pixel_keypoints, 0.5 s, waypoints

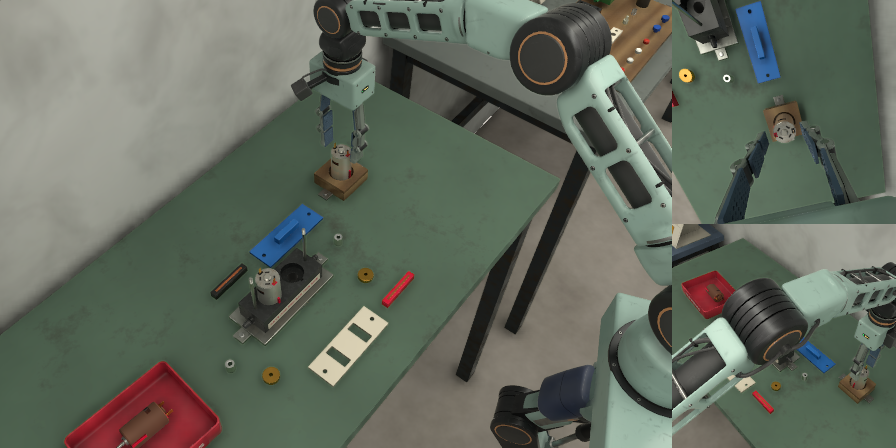R 10 -149 1229, 0 62 79, -78 -50 39, 57. Base. Camera 1841, 1 -62 -79

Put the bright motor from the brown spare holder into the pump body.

R505318518520406517489378516 B500500500
